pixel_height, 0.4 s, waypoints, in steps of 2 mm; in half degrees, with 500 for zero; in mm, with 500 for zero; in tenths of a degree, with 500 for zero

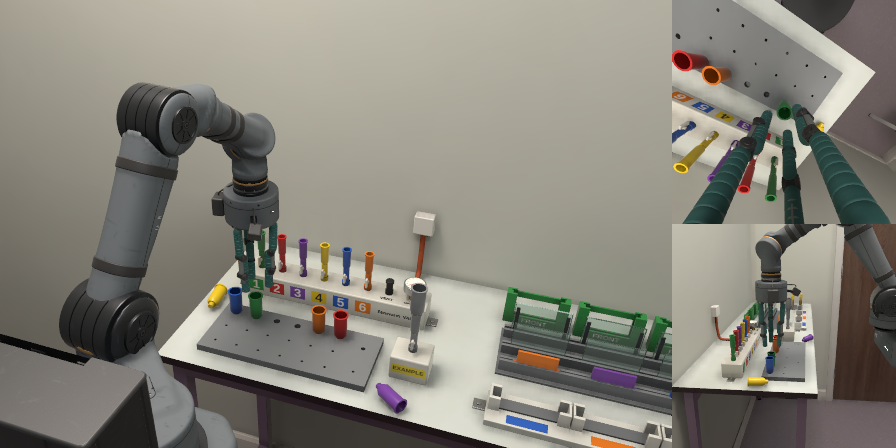R -143 712 1010, 0 100 0, -60 0 -80, 38. Base. Camera 1641, 1 50 87, 100 -2 0

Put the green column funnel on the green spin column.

R255293446500501500500
